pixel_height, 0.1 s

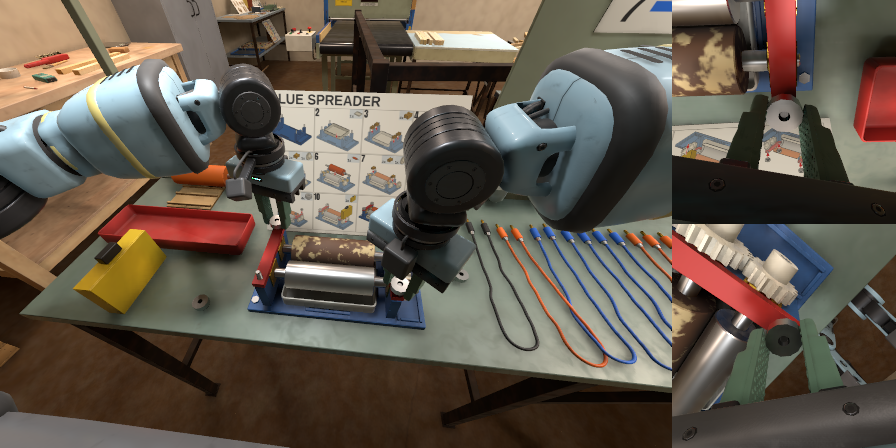R 96 319 187, 0 100 1, 70 1 -71, 27. L -111 319 323, -1 100 0, -93 -1 36, 27. Base. Head 6 46. Camera 429, 0 72 70, 100 0 0

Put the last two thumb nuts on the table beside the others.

R399282110500444499473 L276218110501444500473
